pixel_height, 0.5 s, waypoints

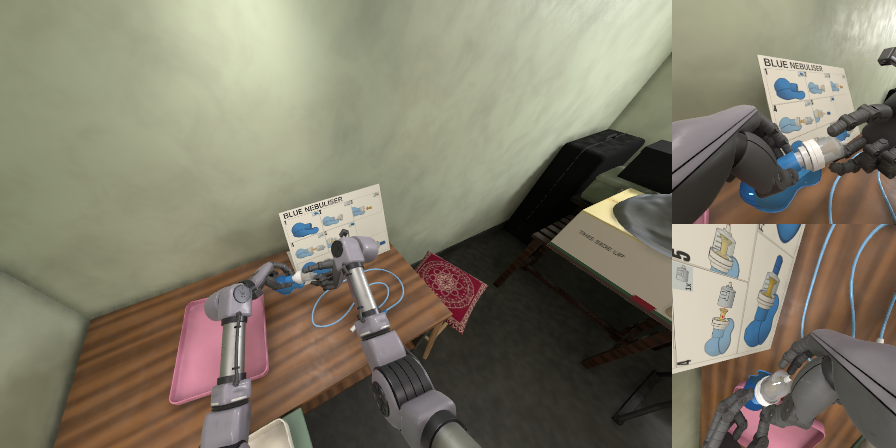R -84 645 416, -95 30 -5, 29 95 12, 54, tips 15 12 125, 24 81 126, 5 81 125, -11 40 66, -27 37 59. L -160 661 414, 67 71 22, 11 20 -97, 20, tips 15 -27 124, 22 -63 125, 5 -62 125, -12 -43 56, -28 -40 51. Base. Head -13 44. Camera 786, 0 70 72, 100 0 0

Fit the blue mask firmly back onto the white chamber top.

R309274139500500500501t500500500i500500500r500500500l500500500 L288277127500500500486t504463484i498519493m500517492r500501500l500500500 B500500500 E500500
